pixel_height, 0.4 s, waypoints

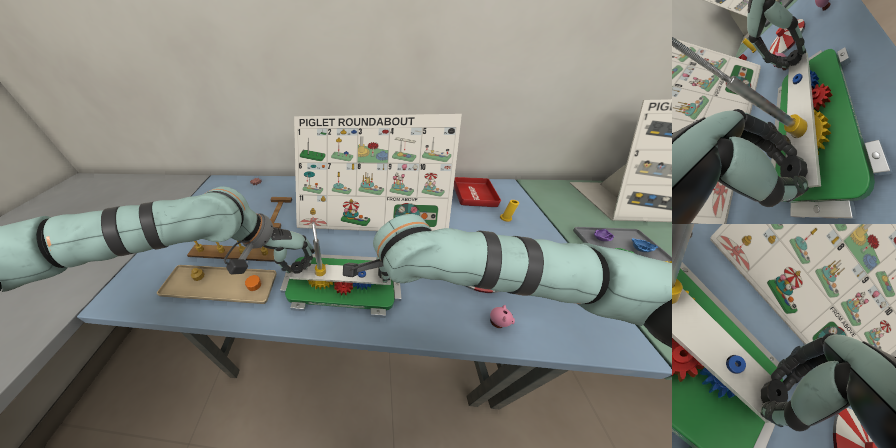R 80 413 309, 0 100 0, 11 0 99, 21, tips 11 23 104, 20 55 105, 4 56 105. L -108 413 329, 0 100 0, -91 0 -42, 21, tips 13 -23 104, 20 -56 105, 5 -57 105. Base. Head 11 26. Camera 470, -3 67 74, 100 5 0

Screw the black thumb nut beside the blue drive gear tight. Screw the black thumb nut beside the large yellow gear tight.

R383270056500407500507t500496500i500504500m500504500 L295265056500408500506t501503500i500496500m500497500 B500500500
